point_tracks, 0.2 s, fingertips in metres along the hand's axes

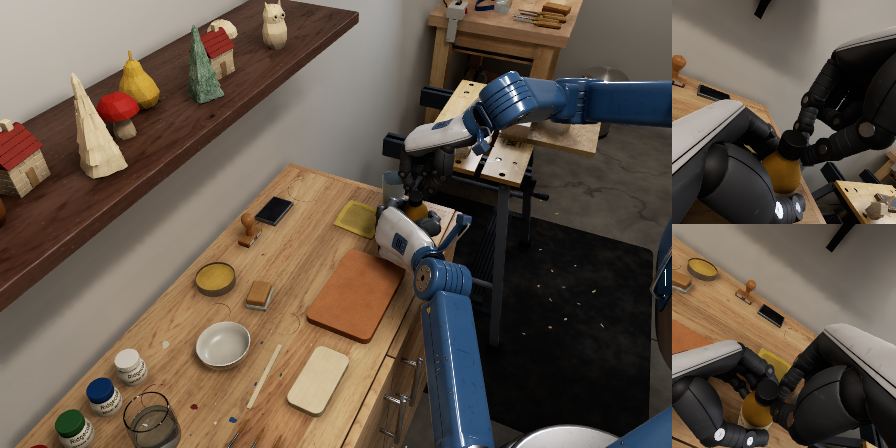R 187 -69 1136, -3 76 65, -87 -34 35, 0, tips 23 61 173, 25 80 175, 9 63 96, -14 56 86, -30 56 78. L 186 -28 1178, 40 -28 87, 88 36 -29, 39, tips 23 -36 175, 30 -93 177, 6 -101 177, -17 -101 172, -39 -99 155. Camera 835, 0 -75 -66
0: (428.4, 144.4, 1.057)
1: (424.6, 192.8, 1.132)
2: (416.1, 189.9, 1.139)
3 thumb: (0.023, 0.061, 0.173)
4 index: (0.025, 0.080, 0.175)
5 middle: (0.009, 0.063, 0.096)
6 ring: (-0.014, 0.056, 0.086)
7 little: (-0.030, 0.056, 0.078)
10: (401.3, 226.0, 1.074)
11: (429.1, 215.5, 1.170)
12: (404.7, 206.2, 1.187)
13 thumb: (0.023, -0.036, 0.175)
14 index: (0.030, -0.093, 0.177)
15 middle: (0.006, -0.101, 0.177)
16 ring: (-0.017, -0.101, 0.172)
17 little: (-0.039, -0.099, 0.155)

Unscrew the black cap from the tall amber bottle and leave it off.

0: (428.4, 144.6, 1.058)
1: (431.1, 195.2, 1.127)
2: (409.7, 187.9, 1.145)
3 thumb: (0.021, 0.030, 0.176)
4 index: (0.022, 0.103, 0.179)
5 middle: (0.009, 0.062, 0.102)
6 ring: (-0.014, 0.057, 0.090)
7 little: (-0.030, 0.056, 0.080)
10: (401.3, 226.0, 1.075)
11: (428.9, 215.3, 1.171)
12: (404.9, 206.1, 1.188)
13 thumb: (0.023, -0.038, 0.175)
14 index: (0.030, -0.094, 0.177)
15 middle: (0.006, -0.102, 0.177)
16 ring: (-0.017, -0.102, 0.172)
17 little: (-0.039, -0.100, 0.155)
